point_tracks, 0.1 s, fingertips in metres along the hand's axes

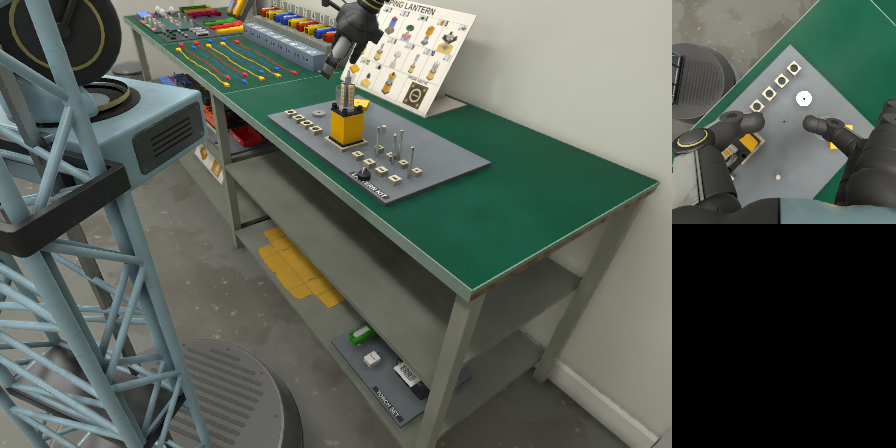R -14 -393 1076, -49 61 63, 25 -59 77, 47, tips 0 -36 158, 30 125 157, 0 34 160, -30 124 157. Camera 1288, 2 -80 -60
0: (353.6, 27.6, 1.000)
1: (325.9, 73.8, 1.050)
2: (332.8, 65.8, 1.101)
3 thumb: (0.000, -0.036, 0.158)
4 index: (0.030, 0.125, 0.157)
5 middle: (0.000, 0.034, 0.160)
6 ring: (-0.030, 0.124, 0.157)

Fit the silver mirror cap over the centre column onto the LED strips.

0: (336.9, 37.6, 1.053)
1: (322.7, 87.2, 1.099)
2: (325.0, 78.5, 1.152)
3 thumb: (0.000, -0.036, 0.159)
4 index: (0.030, 0.126, 0.157)
6 ring: (-0.030, 0.124, 0.158)
